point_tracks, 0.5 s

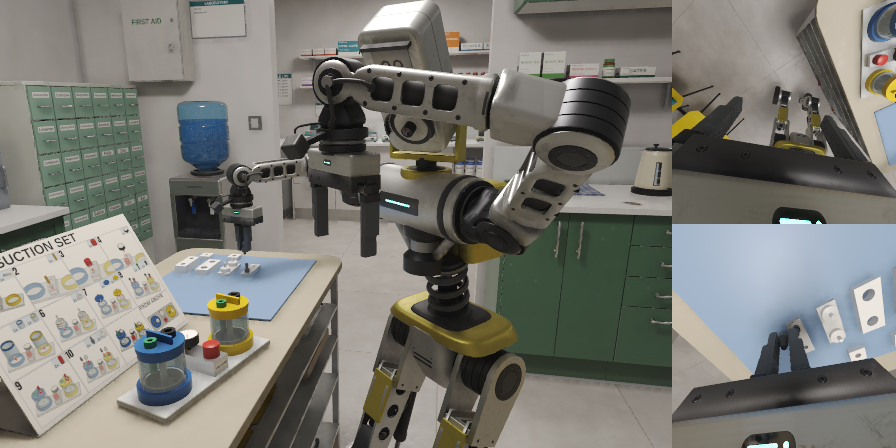R -265 65 1391, 1 97 26, -89 -11 44, 14. L 10 18 677, 1 97 25, -53 -21 82, 110. Base. Camera 520, -1 -97 -25
0: (240.7, 205.1, 1.360)
1: (248.2, 246.3, 1.383)
2: (238.6, 244.8, 1.399)
10: (341.5, 150.2, 0.647)
11: (318.9, 226.1, 0.731)
12: (369.7, 247.3, 0.624)
base: (0.000, 0.000, 0.000)

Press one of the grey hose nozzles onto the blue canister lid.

0: (226.7, 208.7, 1.236)
1: (233.0, 253.6, 1.262)
2: (226.9, 252.6, 1.271)
10: (341.5, 150.0, 0.647)
11: (318.9, 226.0, 0.731)
12: (369.8, 247.1, 0.624)
